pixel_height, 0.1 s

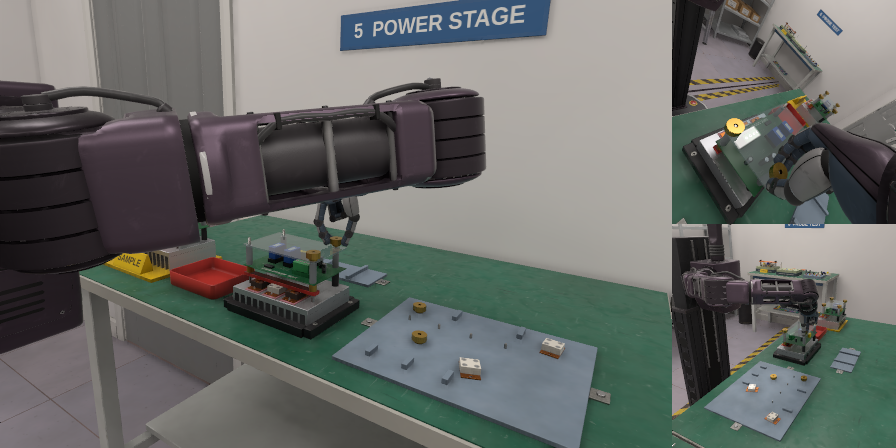R 6 199 704, 0 100 0, -94 0 34, 16, tips 15 25 104, 21 54 105, 5 53 105, -8 34 48, -18 34 44. Base. Camera 324, 1 24 97, 100 -2 0

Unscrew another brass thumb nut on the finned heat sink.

R336237125500547499506t500498500i500503500m500504500r500500500l500499499 B500500500
